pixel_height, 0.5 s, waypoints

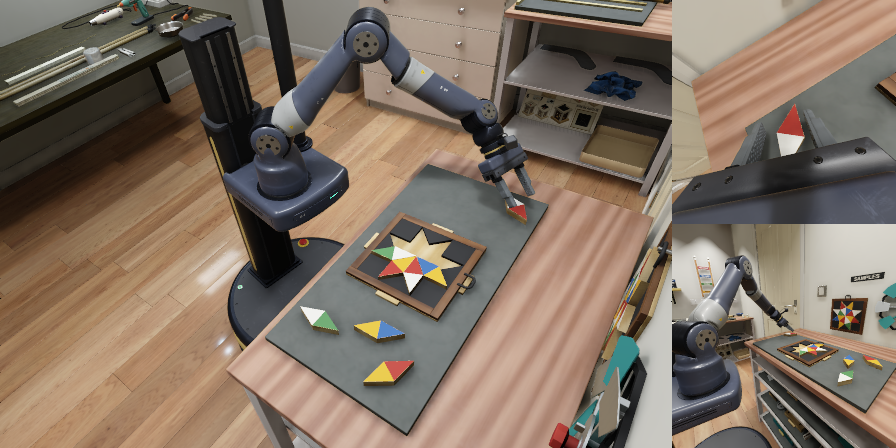R 381 778 857, 41 71 -58, -82 0 -57, 57. Base. Camera 845, -7 69 72, 99 10 0

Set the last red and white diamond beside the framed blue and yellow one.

R516204039500499500500 B500500500
